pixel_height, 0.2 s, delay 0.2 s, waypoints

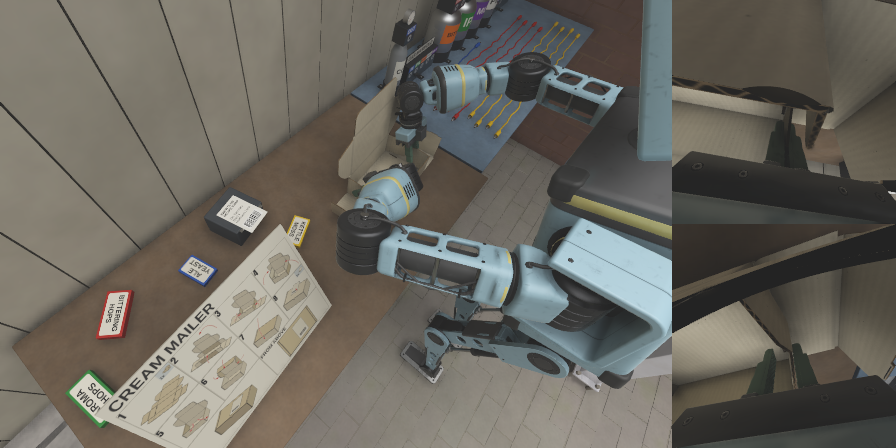R 315 816 767, 27 94 -21, 63 0 78, 24. L 127 819 609, -48 79 38, -62 0 -78, 2. Base. Camera 858, 6 86 51, 100 -7 0

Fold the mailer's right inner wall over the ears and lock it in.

R429138111506502530539 L356193029501500503498 B499500500
